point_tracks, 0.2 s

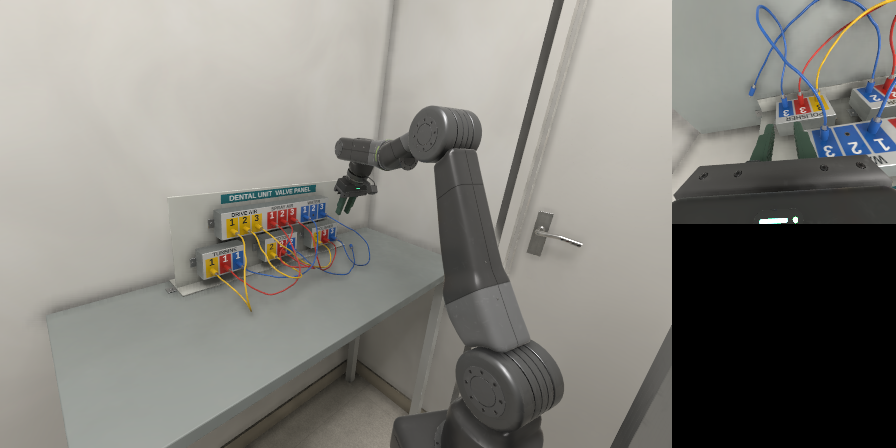R 24 -47 1049, -31 77 56, -78 14 -61, 27. Base. Camera 1298, 8 -95 -31
0: (354.0, 179.8, 0.981)
1: (347.2, 208.5, 1.063)
2: (336.8, 210.0, 1.034)
base: (0.000, 0.000, 0.000)

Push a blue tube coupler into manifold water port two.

0: (357.6, 190.3, 1.013)
1: (352.1, 218.0, 1.094)
2: (341.6, 219.5, 1.067)
